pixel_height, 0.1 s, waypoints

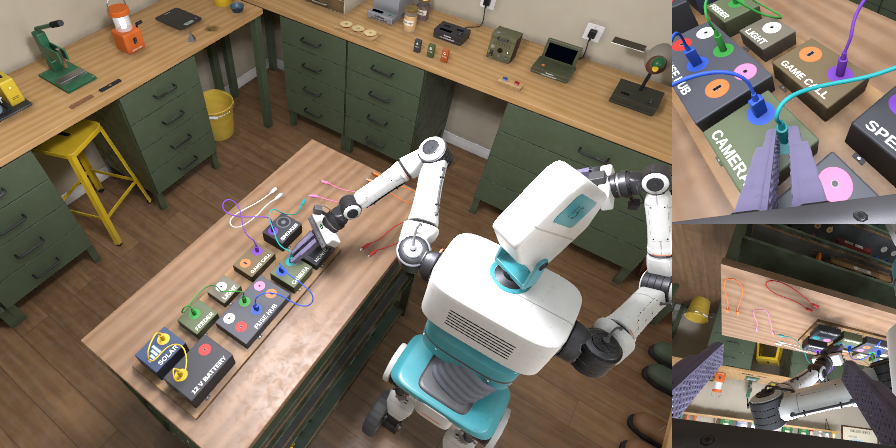R 597 945 878, -72 61 33, -41 0 -91, 128. L -121 1251 882, -69 67 -27, -38 -2 92, 11. Base. Camera 1325, 1 77 63, 100 -1 0

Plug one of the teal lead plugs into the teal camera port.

R543195381499501501500 L294260054499500496489 B500500500
